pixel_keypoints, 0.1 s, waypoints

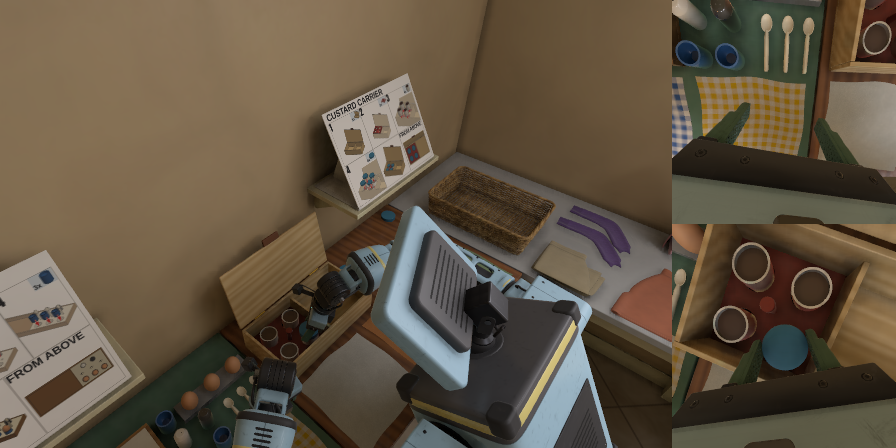R -85 313 1269, -37 68 63, 12 -64 76, 59. L -147 440 1012, -13 63 76, 79 -40 47, 91. Base. Camera 1141, 0 -76 -65

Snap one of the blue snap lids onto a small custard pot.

R485624506469671509473643502 L440748500457753500418794500 B500500500
